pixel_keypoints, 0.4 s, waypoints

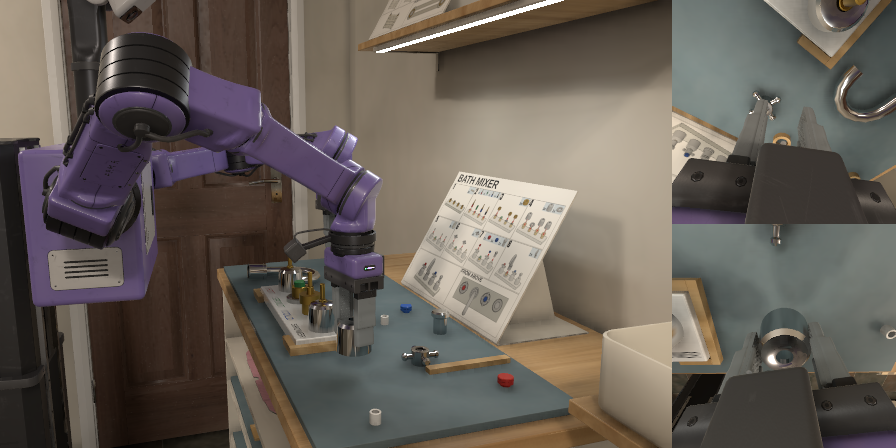R 26 160 894, 2 98 17, 46 15 -87, 51. L 4 42 1315, 1 98 17, -67 -13 73, 35. Base. Camera 395, -1 -98 -17

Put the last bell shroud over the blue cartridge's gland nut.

R494449587485553574507564595 L501446500 B500500500
